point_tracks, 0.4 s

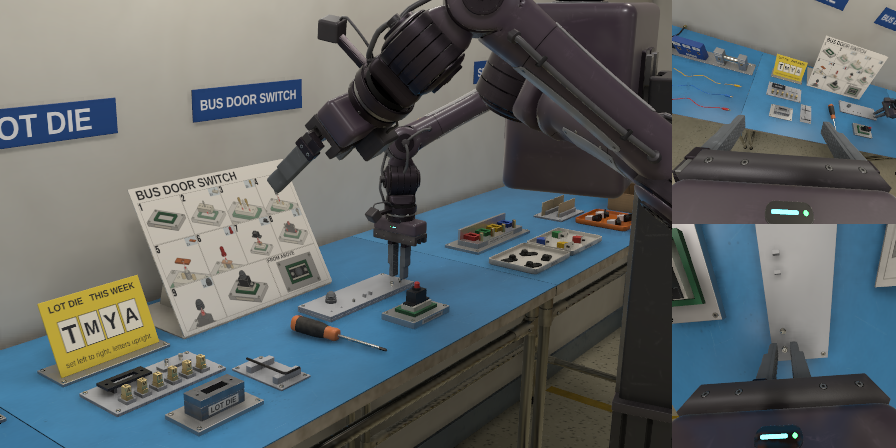R 138 105 1796, -1 96 26, -76 -18 63, 17. L -28 -71 956, -55 48 68, 59 -36 73, 110. Base. Camera 1510, 0 -97 -26
0: (399.3, 217.8, 1.764)
1: (404.7, 272.4, 1.784)
2: (391.0, 268.9, 1.807)
10: (370.6, 102.9, 0.874)
11: (343.2, 146.1, 1.003)
12: (275.5, 180.4, 0.909)
base: (0.000, 0.000, 0.000)

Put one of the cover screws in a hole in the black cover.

0: (399.1, 219.7, 1.766)
1: (404.5, 274.3, 1.786)
2: (390.9, 270.7, 1.809)
10: (370.6, 103.0, 0.874)
11: (343.1, 146.1, 1.003)
12: (275.4, 180.3, 0.909)
